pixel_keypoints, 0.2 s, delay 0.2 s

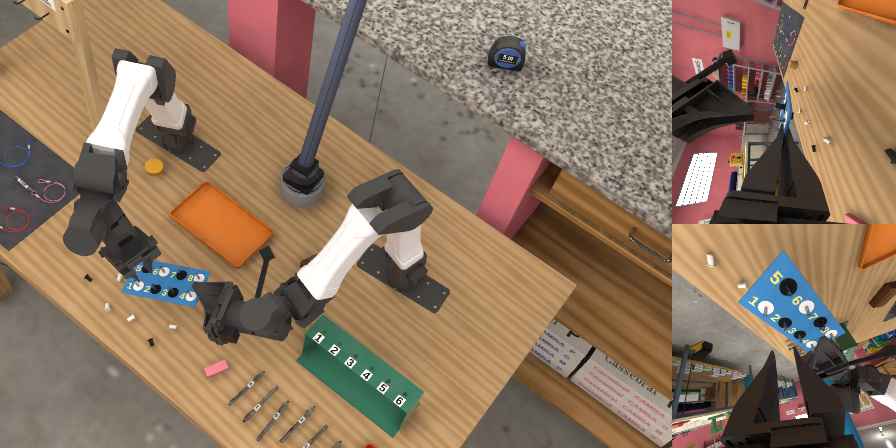R -359 90 1535, 38 76 53, 75 -58 30, 24. L -260 118 1574, -94 -16 31, 17 58 80, 3. Camera 1534, 10 -53 -84

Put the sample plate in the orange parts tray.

R275506508299588508318567508 L420608500365594499361587502
